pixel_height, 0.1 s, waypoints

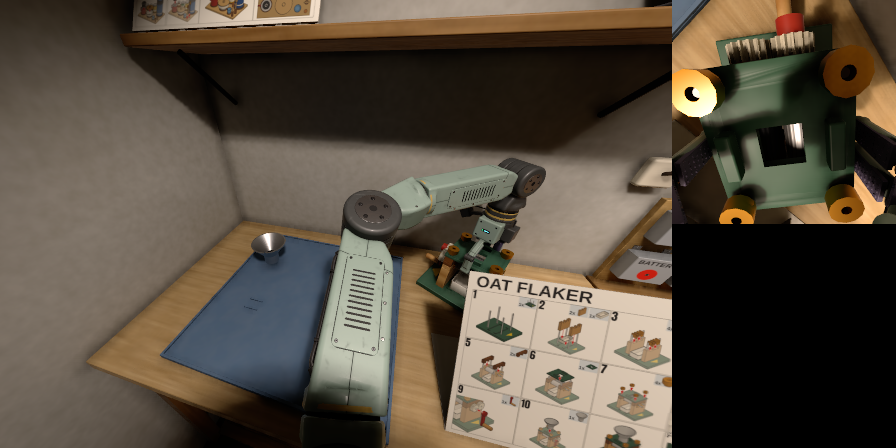R 390 431 457, 0 100 0, 82 0 58, 120. Base. Camera 549, 0 56 83, 100 0 0

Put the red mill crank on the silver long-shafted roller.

R481262120500537500480 B500500500
